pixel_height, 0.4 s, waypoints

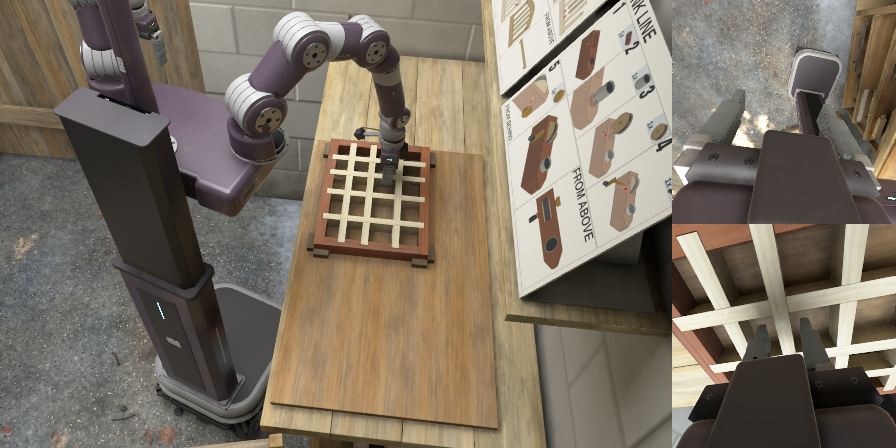R 170 1242 1173, 1 100 0, -11 0 -99, 40. L -495 1001 1378, 0 100 1, 90 1 -44, 94. Base. Camera 1302, 2 78 62, 100 -2 0

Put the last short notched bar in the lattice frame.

R385156135500500500500 L145054301500500500500 B500500500
